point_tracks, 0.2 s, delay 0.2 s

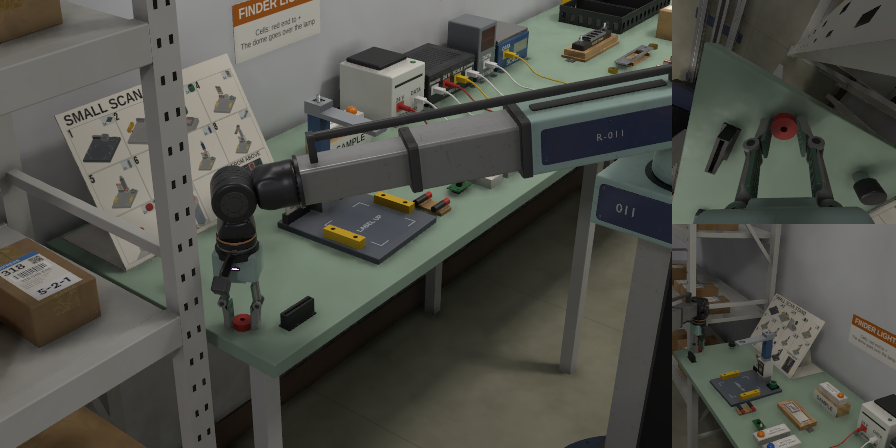R -153 153 1598, 1 87 48, -99 -6 14, 32. Base. Camera 926, -1 -87 -49
0: (236.7, 253.7, 1.540)
1: (256.8, 317.8, 1.595)
2: (226.1, 315.5, 1.602)
base: (0.000, 0.000, 0.000)

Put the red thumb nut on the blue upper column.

0: (236.4, 238.5, 1.530)
1: (253.6, 303.3, 1.585)
2: (228.7, 301.5, 1.591)
